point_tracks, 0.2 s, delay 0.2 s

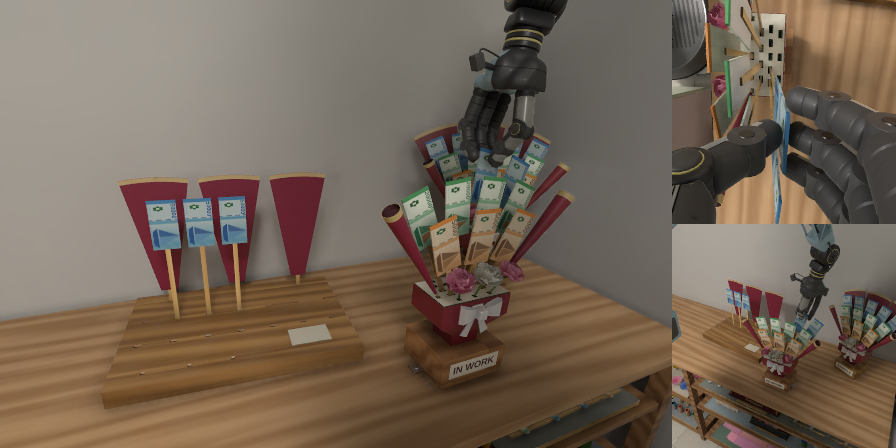R 285 -129 671, -19 96 22, -38 -28 88, 0, tips 0 -13 175, 30 10 177, 0 10 179, -30 9 177. Base. Camera 490, 3 -94 -33
0: (509.5, 84.9, 0.645)
1: (494.2, 153.2, 0.662)
2: (486.0, 152.1, 0.680)
3: (0.000, -0.013, 0.175)
4: (0.030, 0.010, 0.177)
5: (0.000, 0.010, 0.179)
6: (-0.030, 0.009, 0.177)
base: (0.000, 0.000, 0.000)

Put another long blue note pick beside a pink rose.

0: (506.9, 58.2, 0.635)
1: (495.5, 128.8, 0.645)
2: (479.5, 127.6, 0.679)
3: (0.000, -0.023, 0.175)
4: (0.030, 0.019, 0.177)
5: (0.000, 0.020, 0.178)
6: (-0.030, 0.019, 0.177)
